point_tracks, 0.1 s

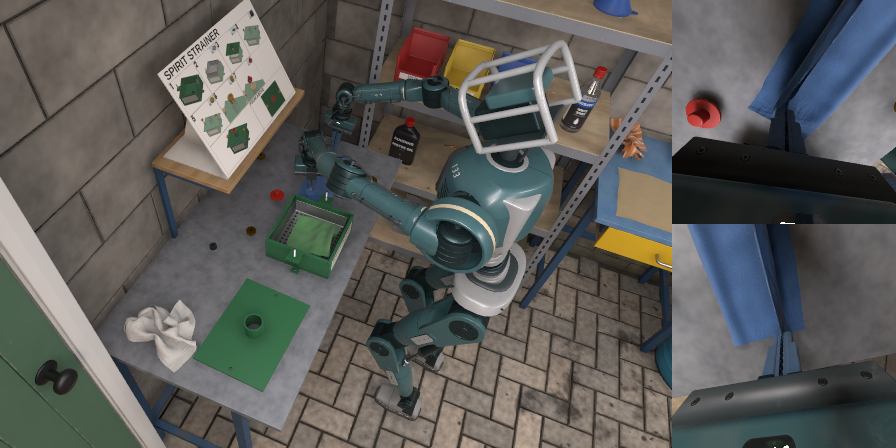R -5 -291 1796, -19 71 67, -92 -36 12, 2. L -82 -130 1651, -6 59 80, 100 6 4, 2. Base. Camera 1228, 9 -64 -76
0: (339.9, 115.4, 1.715)
1: (336.2, 144.6, 1.794)
2: (330.8, 142.6, 1.797)
10: (311.4, 159.9, 1.555)
11: (313.9, 184.8, 1.652)
12: (307.4, 184.4, 1.651)
base: (0.000, 0.000, 0.000)

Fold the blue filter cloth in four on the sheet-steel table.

0: (340.2, 114.7, 1.713)
1: (336.3, 143.8, 1.793)
2: (331.3, 142.0, 1.795)
10: (311.7, 159.3, 1.552)
11: (313.8, 184.3, 1.649)
12: (307.8, 184.0, 1.648)
